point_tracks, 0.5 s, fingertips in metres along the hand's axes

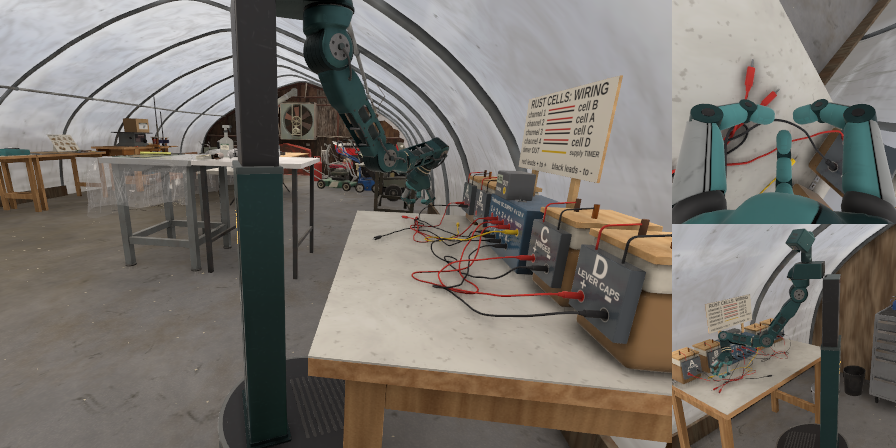R 335 -93 1362, 18 65 74, 94 -33 7, 25, tips 0 -21 136, 18 10 137, -18 11 136. Base. Camera 327, 2 -97 -25
0: (417.6, 177.9, 1.274)
1: (412.3, 201.9, 1.361)
2: (422.6, 198.3, 1.364)
3 thumb: (0.000, -0.021, 0.136)
4 index: (0.018, 0.010, 0.137)
5 middle: (-0.018, 0.011, 0.136)
base: (0.000, 0.000, 0.000)

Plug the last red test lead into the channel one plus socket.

0: (418.8, 184.2, 1.321)
1: (411.7, 207.9, 1.404)
2: (421.4, 204.9, 1.410)
3 thumb: (0.000, -0.020, 0.137)
5 middle: (-0.018, 0.010, 0.136)
